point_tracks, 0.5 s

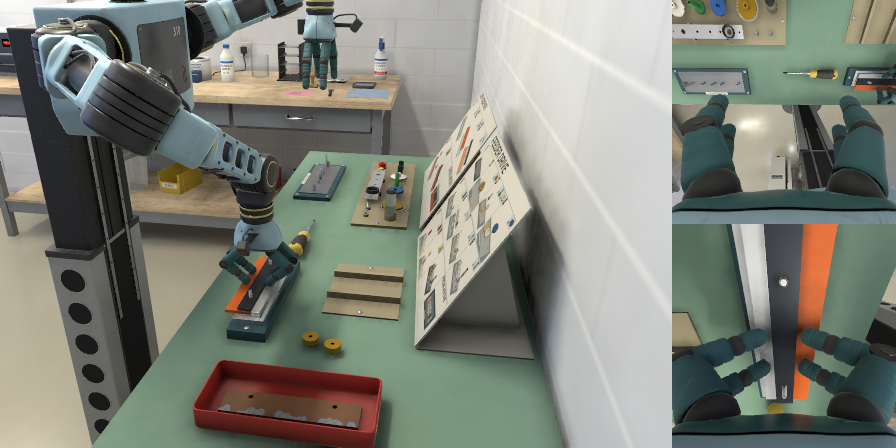R -140 111 1057, 0 91 42, -98 -7 16, 28, tips 19 -22 109, 19 22 109, -19 22 109, -19 -22 109. L -34 -325 1252, 0 91 41, -18 41 -90, 112, tips 19 66 131, 19 -66 131, -19 -66 131, -19 66 131. Base. Camera 577, 0 -91 -41
0: (256.7, 224.1, 1.008)
1: (272.7, 283.2, 1.054)
2: (248.0, 280.9, 1.061)
3: (0.019, -0.022, 0.109)
4: (0.019, 0.022, 0.109)
5: (-0.019, 0.022, 0.109)
6: (-0.019, -0.022, 0.109)
10: (319.3, 19.8, 1.203)
11: (313.5, 82.3, 1.193)
12: (325.3, 72.0, 1.311)
13: (0.019, 0.066, 0.131)
14: (0.019, -0.066, 0.131)
15: (-0.019, -0.066, 0.131)
16: (-0.019, 0.066, 0.131)
base: (0.000, 0.000, 0.000)

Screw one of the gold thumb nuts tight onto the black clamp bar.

0: (262.5, 205.8, 0.963)
1: (281.0, 266.1, 1.016)
2: (251.1, 268.9, 1.007)
3: (0.019, -0.025, 0.109)
4: (0.019, 0.025, 0.109)
5: (-0.019, 0.025, 0.109)
6: (-0.019, -0.024, 0.109)
